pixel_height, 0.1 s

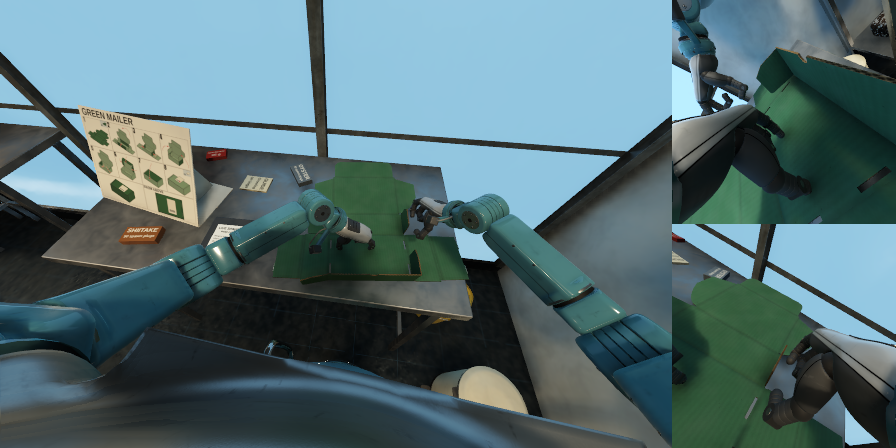R 229 535 399, -31 95 0, 1 0 100, 29, tips 16 16 107, 16 77 108, 6 43 74. L 59 579 350, 0 99 15, -100 0 1, 51, tips 16 -2 124, 15 -92 125, 6 -44 74. Base. Head 11 53. Camera 596, 0 80 60, 100 0 0

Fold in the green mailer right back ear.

R424225074508502497501t500500500i500500500m499501500 L355243019502500499487t502489500i501503501m500500500
